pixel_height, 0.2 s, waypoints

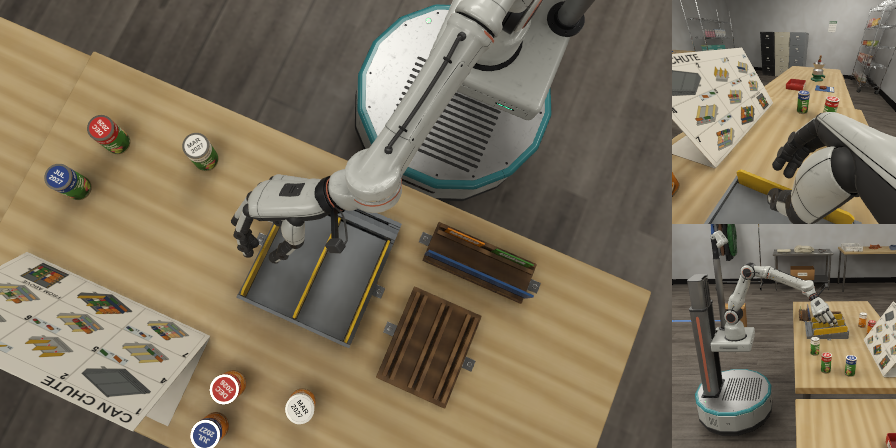R -133 1111 133, -27 83 -48, -92 -7 40, 27, tips 21 41 176, 34 89 178, 8 89 178, -15 58 86, -31 57 76. Base. Camera 1220, 1 99 16, 100 -1 0

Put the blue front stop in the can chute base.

R276248129501486499502t500500500i500502500m500502500r500500502l501499505
